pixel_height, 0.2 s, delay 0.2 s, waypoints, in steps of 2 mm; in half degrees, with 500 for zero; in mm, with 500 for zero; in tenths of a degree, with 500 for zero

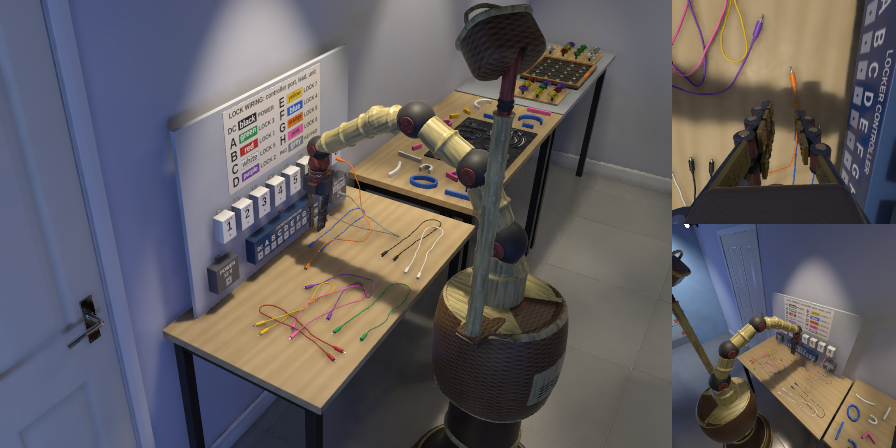R -55 1277 2015, -4 99 -10, -88 1 47, 25. Base. Camera 1453, 1 54 84, 100 -1 0

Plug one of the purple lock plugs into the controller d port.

R307230076500484501500 B500500500
